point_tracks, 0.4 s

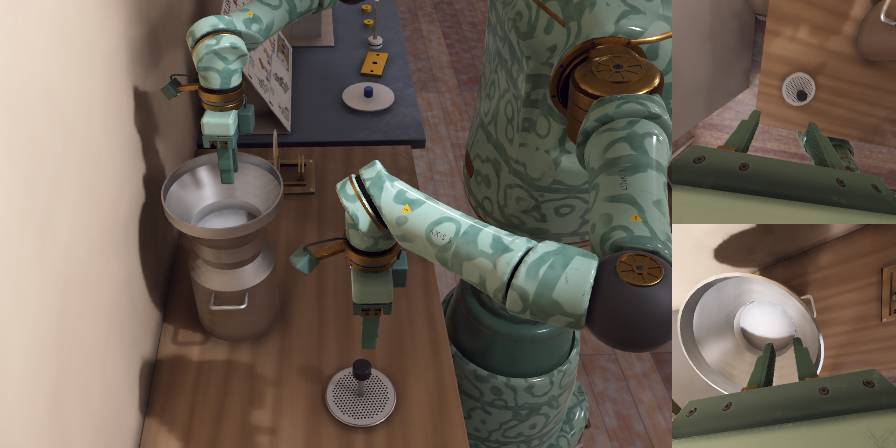R -173 -87 1111, -1 80 59, 5 -59 80, 26. L 42 127 917, 0 73 68, -2 -68 73, 64. Base. Camera 987, 0 -73 -68
0: (221.9, 102.4, 1.040)
1: (225.8, 177.2, 1.093)
2: (230.8, 162.3, 1.130)
10: (370.0, 254.5, 0.836)
11: (365.1, 293.6, 0.948)
12: (368.4, 342.8, 0.886)
base: (0.000, 0.000, 0.000)

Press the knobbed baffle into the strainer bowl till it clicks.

0: (225.9, 83.8, 1.033)
1: (229.6, 160.0, 1.085)
2: (234.5, 145.6, 1.122)
10: (368.9, 266.9, 0.864)
11: (364.2, 303.4, 0.977)
12: (367.4, 351.7, 0.915)
